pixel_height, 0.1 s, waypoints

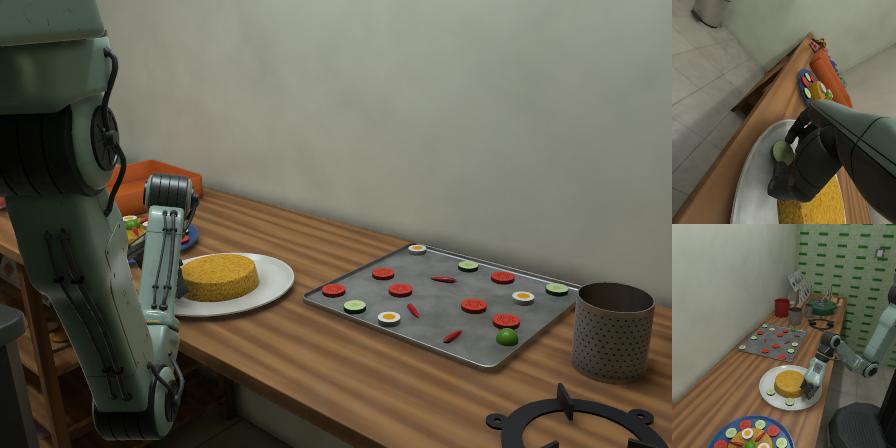R -341 527 1165, 19 96 18, -69 0 72, 20, tips 22 28 129, 23 82 130, 8 53 85, -13 49 75. Base. Camera 547, -1 33 95, 100 4 0

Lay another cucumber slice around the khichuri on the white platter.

R169295010501496499499t500501500i500498499m500500500r500500501 B500500500
